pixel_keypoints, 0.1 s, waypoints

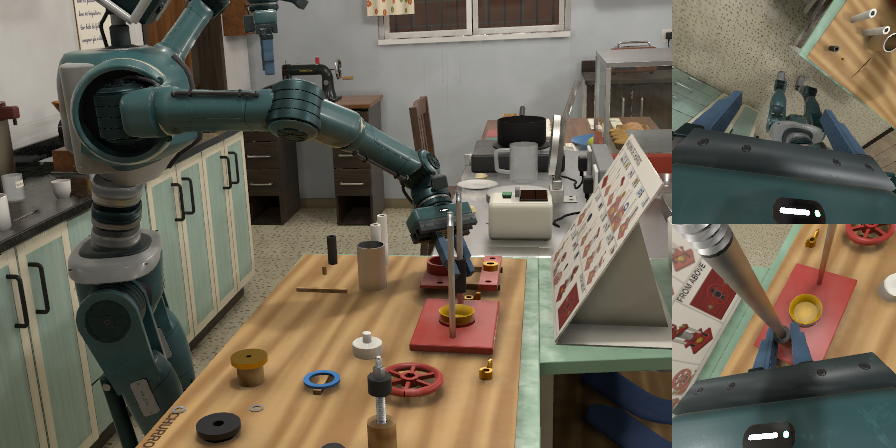R 214 78 1411, 30 85 -44, -93 14 -35, 19. L -147 -342 1794, 6 96 27, 13 26 -96, 110. Base. Camera 1442, -6 -96 -27

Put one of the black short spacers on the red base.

R599499505631585504615589506 B500500500
